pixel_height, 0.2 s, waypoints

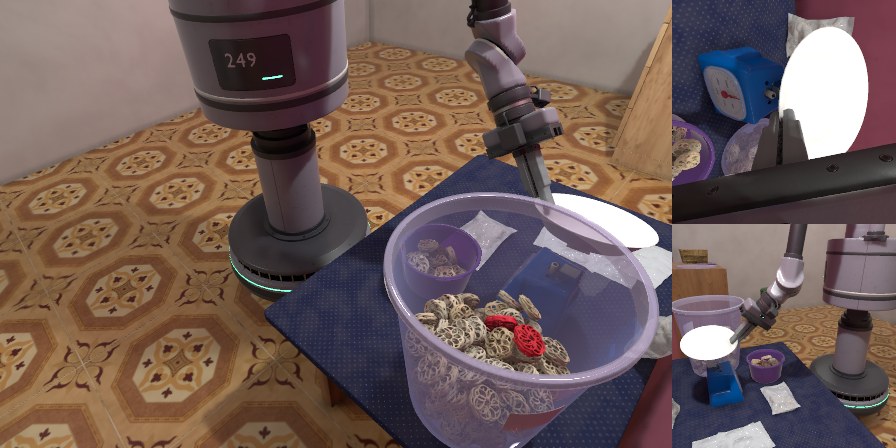R 318 429 534, 26 74 -62, 64 -61 -46, 2. Camera 654, -5 65 76, 100 7 0

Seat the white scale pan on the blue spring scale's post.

R541193239481482521498
